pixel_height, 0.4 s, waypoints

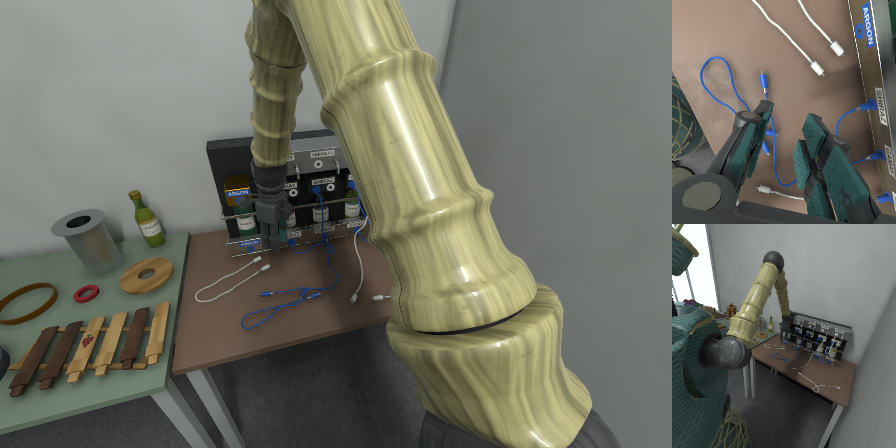R -176 558 667, -7 100 4, 32 -1 95, 34. Base. Head -42 37. Camera 762, 0 60 80, 100 0 0

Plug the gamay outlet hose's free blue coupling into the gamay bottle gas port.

R268276069498446500500 E501500
